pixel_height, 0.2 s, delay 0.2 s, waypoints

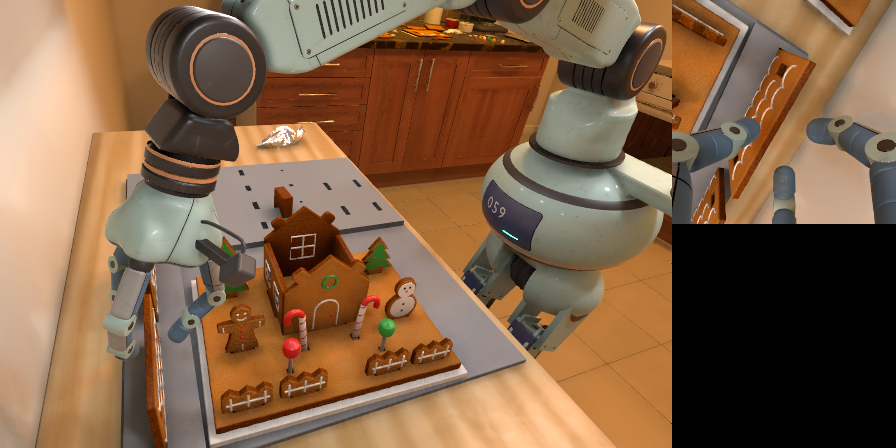R -151 320 278, -23 94 -24, -89 -30 -34, 41, tips 0 -29 147, 24 14 146, -24 14 147. Base. Camera 447, 5 55 83, 100 -10 0

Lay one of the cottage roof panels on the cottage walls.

R142330125499500501499t500500500i500500500m501500500 B499500500
